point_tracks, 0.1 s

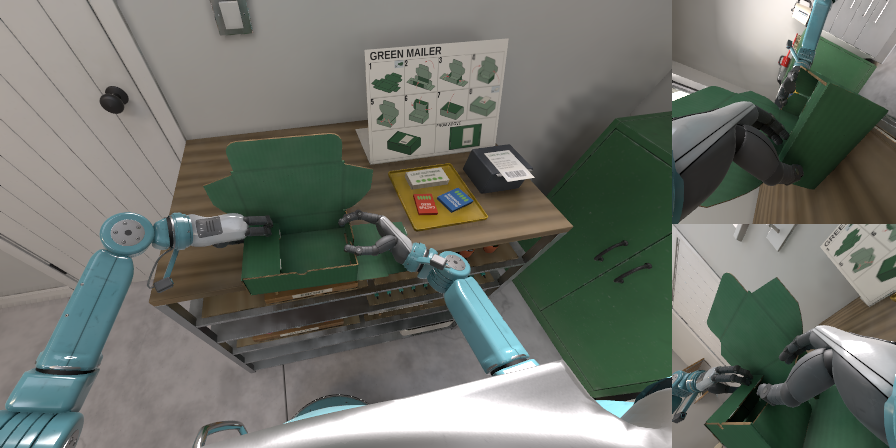R 25 28 581, -99 13 -8, -15 -87 47, 52, tips 26 17 124, 21 82 125, 9 85 125. L -179 26 589, 27 14 95, -92 34 21, 44, tips 14 -17 124, 20 -76 125, 4 -78 125. Base. Camera 546, 0 -61 -79
0: (400.5, 228.8, 0.591)
1: (349.6, 251.3, 0.564)
2: (343.9, 221.6, 0.598)
3: (0.026, 0.017, 0.124)
4: (0.021, 0.082, 0.125)
5: (0.009, 0.085, 0.125)
10: (215.2, 228.0, 0.475)
11: (241.0, 239.4, 0.596)
12: (266.1, 229.8, 0.582)
13: (0.014, -0.017, 0.124)
14: (0.020, -0.076, 0.125)
15: (0.004, -0.078, 0.125)
base: (0.000, 0.000, 0.000)

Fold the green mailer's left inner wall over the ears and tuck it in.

0: (399.6, 232.8, 0.601)
1: (349.9, 256.0, 0.573)
2: (343.8, 224.9, 0.611)
3: (0.015, 0.012, 0.125)
5: (0.004, 0.083, 0.125)
10: (226.6, 227.3, 0.482)
11: (245.5, 239.4, 0.600)
12: (265.9, 234.0, 0.596)
13: (0.015, -0.021, 0.124)
14: (0.021, -0.074, 0.124)
15: (0.004, -0.077, 0.124)
